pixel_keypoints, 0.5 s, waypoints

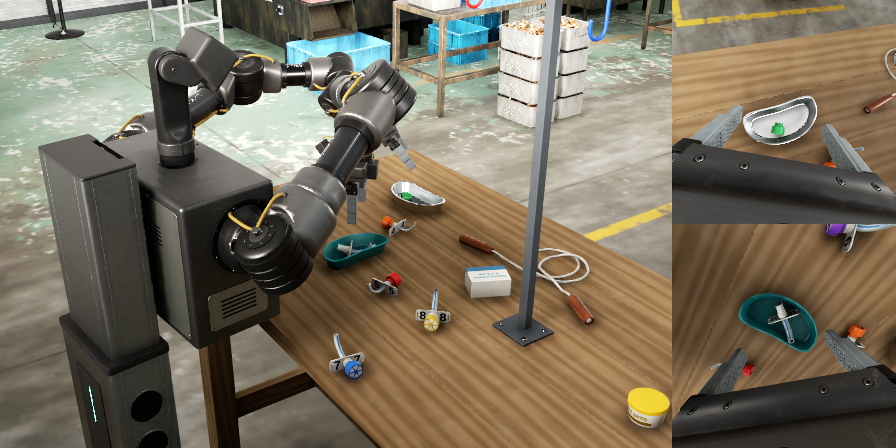R 47 -38 1897, -1 89 45, 19 -44 88, 110. L 179 -175 2143, 60 69 41, 9 45 -89, 110. Base. Camera 1749, -2 -89 -45

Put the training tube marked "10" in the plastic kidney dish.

done
